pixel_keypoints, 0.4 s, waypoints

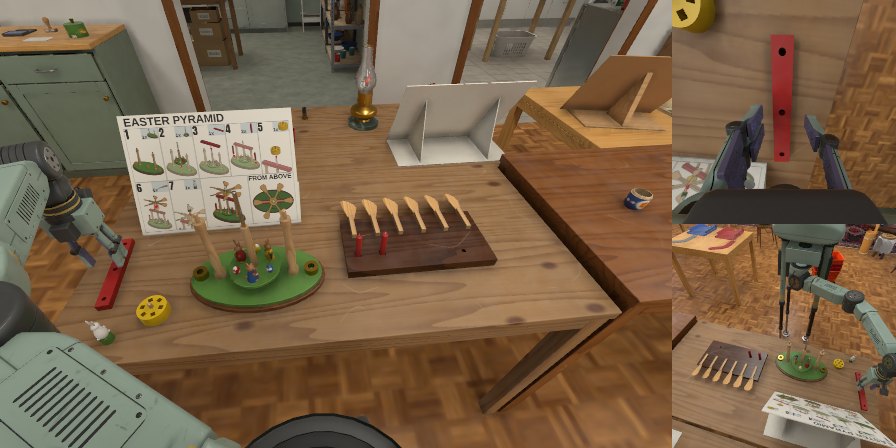R -522 75 687, 0 72 70, -98 15 -15, 52. Base. Camera 591, 0 -72 -69

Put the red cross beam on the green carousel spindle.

R249508540293558534263565536
